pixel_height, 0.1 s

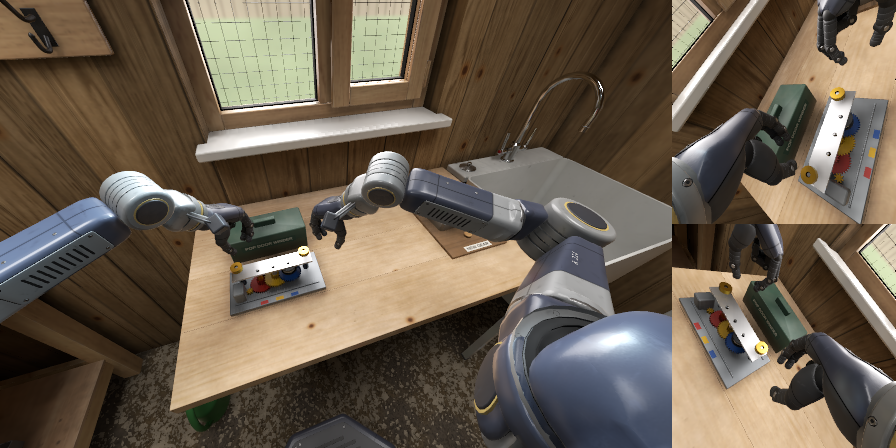R -16 414 383, 0 100 0, -74 0 67, 36, tips 15 21 125, 24 73 125, 6 73 126, -10 40 66, -22 39 59. L -229 417 369, 1 100 0, -36 0 -93, 30, tips 15 -25 124, 23 -70 125, 7 -70 125, -9 -40 66, -21 -39 59. Base. Head -18 43. Camera 545, 0 69 72, 100 0 0

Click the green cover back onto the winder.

R347238134500501500499t500500500i500500500m500500500r500500500l500500500 L244234130500482500504t500503500i500499500m500499501r500500500l500500500 B500500500
